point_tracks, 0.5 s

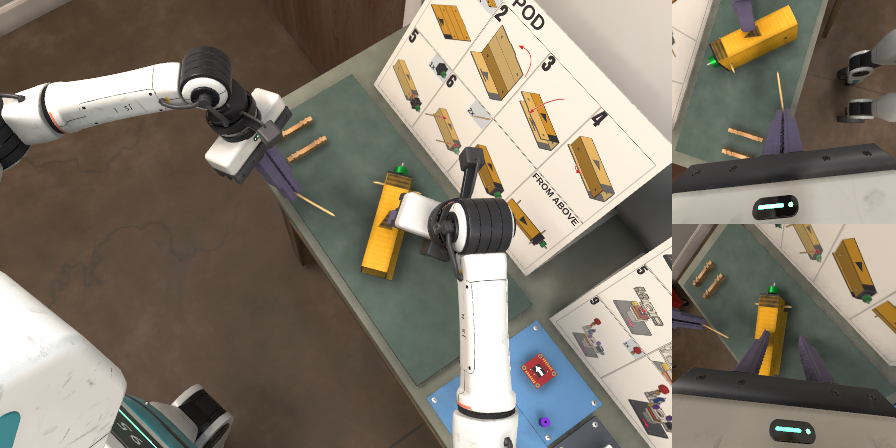R 119 2 934, -16 0 99, 93 34 15, 54. L -74 -55 966, 34 49 80, -53 80 -26, 2. Base. Camera 940, -3 -33 -94
0: (438.4, 224.7, 0.816)
1: (390.5, 216.3, 0.929)
2: (434.4, 232.6, 0.940)
10: (254.8, 143.3, 0.870)
11: (284.6, 193.7, 0.964)
12: (292.4, 182.5, 0.969)
base: (0.000, 0.000, 0.000)

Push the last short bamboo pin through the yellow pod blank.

0: (438.0, 224.9, 0.817)
1: (390.7, 216.8, 0.930)
2: (434.5, 232.9, 0.941)
10: (267.6, 200.6, 0.853)
11: (301.6, 240.2, 0.950)
12: (305.7, 228.4, 0.956)
